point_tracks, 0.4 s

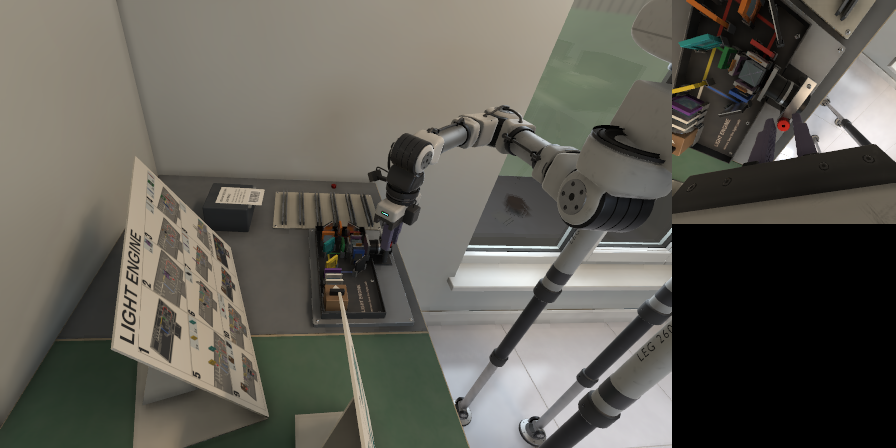R 125 40 811, -10 79 60, 63 -41 66, 24. Base. Camera 1389, 10 -79 -60
0: (399.4, 197.1, 0.739)
1: (383.3, 244.5, 0.797)
2: (393.3, 236.1, 0.825)
base: (0.000, 0.000, 0.000)

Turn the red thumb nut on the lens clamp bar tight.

0: (399.2, 196.8, 0.739)
1: (391.8, 246.2, 0.794)
2: (385.0, 234.2, 0.827)
